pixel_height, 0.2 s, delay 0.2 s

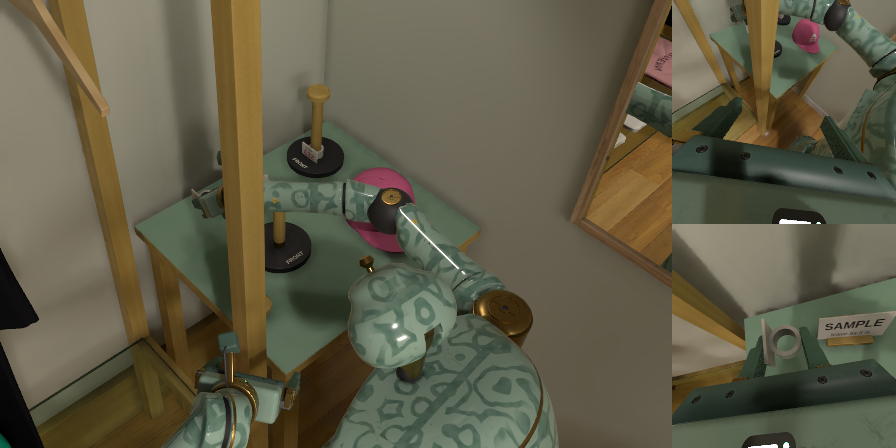R -223 1222 1249, -50 63 59, 76 -1 65, 43. L -67 998 650, 15 61 78, 98 0 -20, 110. Base. Camera 1349, 4 72 70, 100 -5 0

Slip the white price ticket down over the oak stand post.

R206198127500500500498 L255372352 B505500500
